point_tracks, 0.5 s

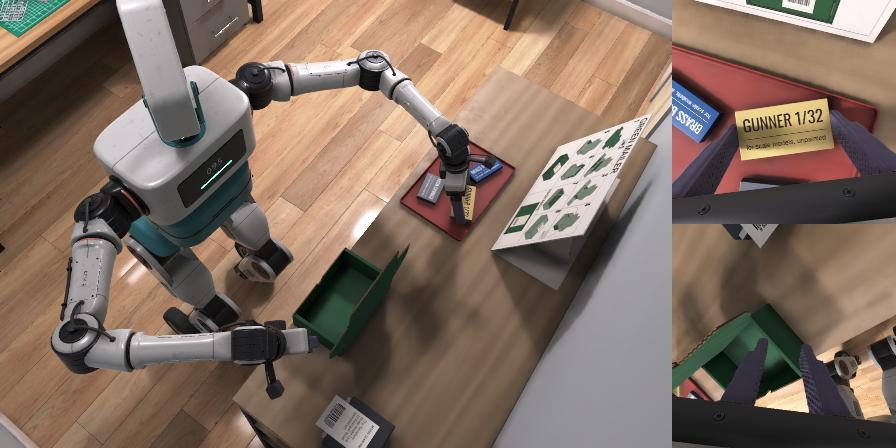R -73 259 1235, 30 19 94, -95 17 27, 40. L 347 -62 1556, 28 52 81, -22 85 -48, 109. Base. Camera 1348, 2 -48 -88
0: (279.8, 343.2, 1.123)
1: (314.3, 341.1, 1.227)
2: (288.5, 344.2, 1.243)
10: (457.9, 174.2, 1.459)
11: (459.5, 220.3, 1.525)
12: (465.1, 180.9, 1.587)
base: (0.000, 0.000, 0.000)

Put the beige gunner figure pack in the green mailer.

0: (279.8, 343.2, 1.123)
1: (314.3, 341.1, 1.227)
2: (288.4, 344.2, 1.243)
10: (445.7, 163.7, 1.384)
11: (447.1, 212.6, 1.450)
12: (455.2, 172.9, 1.509)
